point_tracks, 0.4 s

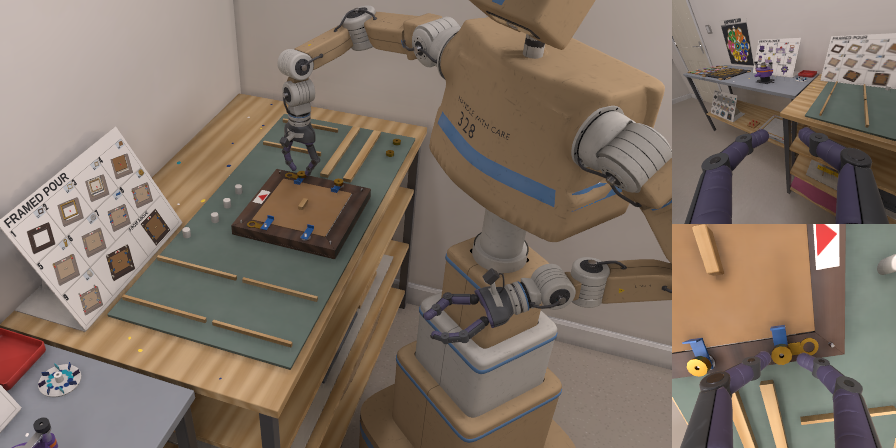R -98 -154 1950, -1 79 61, -85 -33 41, 30, tips 0 -23 146, 0 23 147. L 188 192 1341, -95 31 3, -17 -60 78, 34, tips 0 25 146, 0 -25 146. Base. Camera 1937, 1 -79 -61
0: (298.8, 129.8, 1.876)
1: (307.2, 170.1, 1.939)
2: (292.3, 164.8, 1.960)
3: (0.000, -0.023, 0.146)
4: (0.000, 0.023, 0.147)
10: (493.7, 304.1, 1.337)
11: (429.7, 313.5, 1.362)
12: (437.7, 333.5, 1.320)
13: (0.000, 0.025, 0.146)
14: (0.000, -0.025, 0.146)
base: (0.000, 0.000, 0.000)

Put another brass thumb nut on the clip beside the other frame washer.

0: (308.7, 121.8, 1.881)
1: (319.0, 161.6, 1.947)
2: (299.6, 157.7, 1.962)
3: (0.000, -0.027, 0.146)
4: (0.000, 0.027, 0.147)
10: (493.7, 304.1, 1.338)
11: (429.6, 313.3, 1.362)
12: (437.7, 333.6, 1.320)
